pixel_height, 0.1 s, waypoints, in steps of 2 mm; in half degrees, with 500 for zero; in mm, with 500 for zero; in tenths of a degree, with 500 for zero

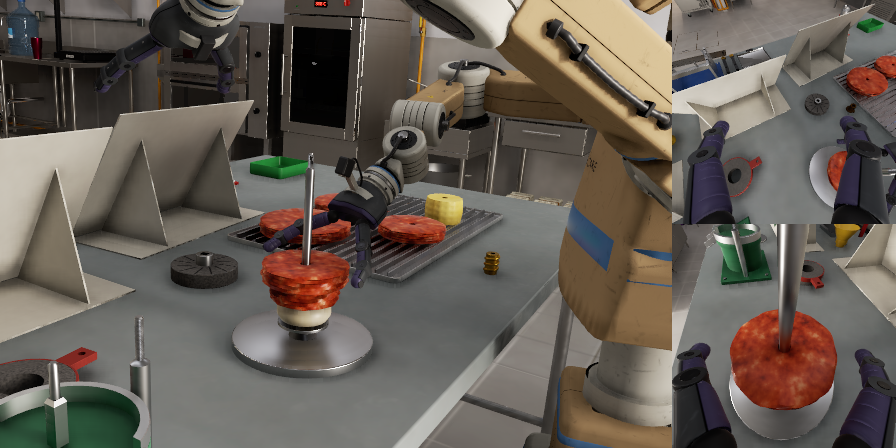R -20 310 872, -58 58 -57, -70 0 72, 126, tips 0 -90 136, 0 89 137. L -197 70 810, -44 61 67, 84 0 55, 126, tips 0 75 146, 0 -74 147. Base. Camera 1267, 2 27 96, 100 -6 0

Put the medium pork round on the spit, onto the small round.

R311260481t500500500i500501500 L166082599499500499500 B500499500
